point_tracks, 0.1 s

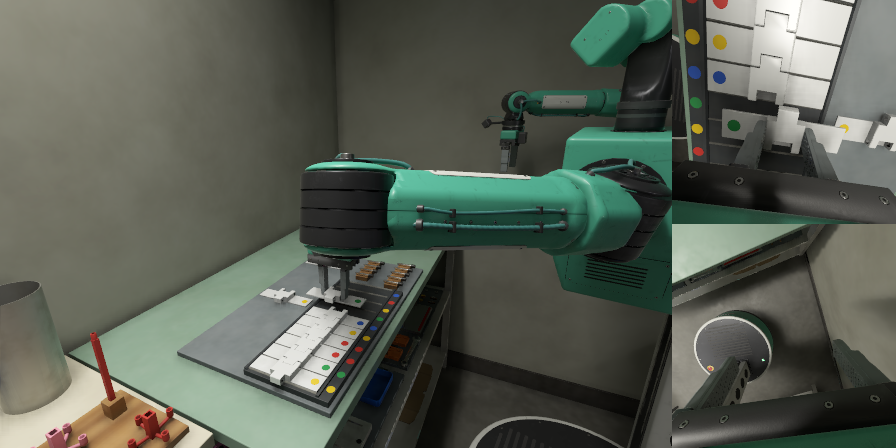R 598 -202 1208, 4 95 30, 61 -26 75, 110. L -3 158 818, 3 95 31, -88 -12 45, 41. Base. Camera 465, -4 -95 -30
0: (511.4, 129.1, 1.172)
1: (502.7, 167.5, 1.159)
2: (511.8, 162.4, 1.256)
10: (331.8, 242.3, 0.781)
11: (322.3, 287.4, 0.832)
12: (345.3, 292.7, 0.804)
base: (0.000, 0.000, 0.000)

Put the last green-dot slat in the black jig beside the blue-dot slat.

0: (511.3, 129.2, 1.172)
1: (502.6, 167.6, 1.159)
2: (511.7, 162.5, 1.256)
10: (339.5, 245.4, 0.764)
11: (331.5, 292.0, 0.811)
12: (351.4, 296.4, 0.788)
